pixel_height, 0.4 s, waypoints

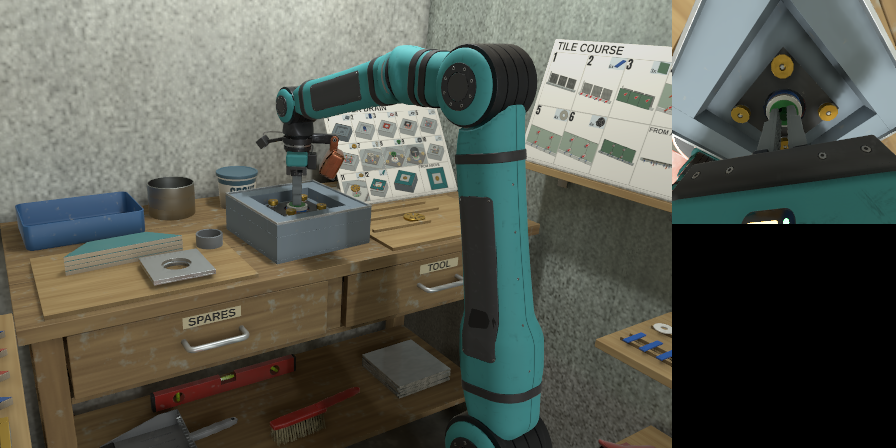R -79 423 1348, 0 100 0, -2 0 100, 10. Camera 517, 1 34 94, 100 -3 0

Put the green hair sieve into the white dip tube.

R296197097501500500515
